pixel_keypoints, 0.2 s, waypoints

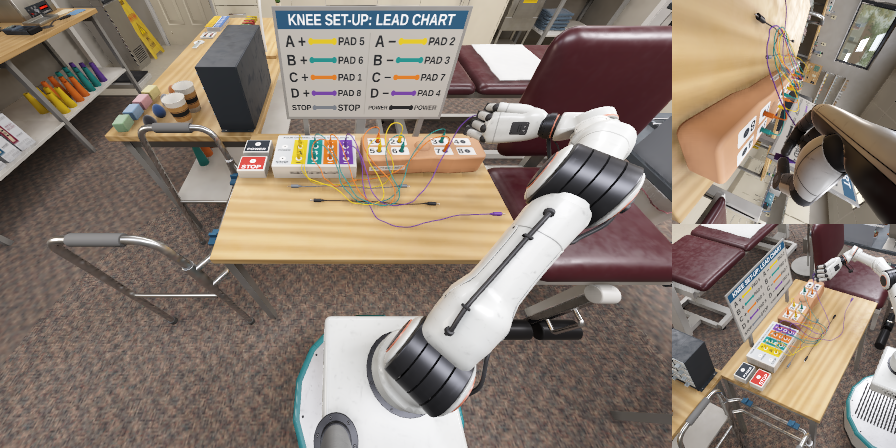R 469 -334 813, -14 -53 84, -99 14 -8, 0, tips 25 54 155, 26 79 157, 9 64 89, -14 61 80, -31 60 72. Base. Head 0 54. Camera 625, 0 -58 -81

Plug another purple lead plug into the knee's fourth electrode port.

R656364534636352529630353529t503520490i504482490m500500500r500500500l501500500 B500500500 E497498
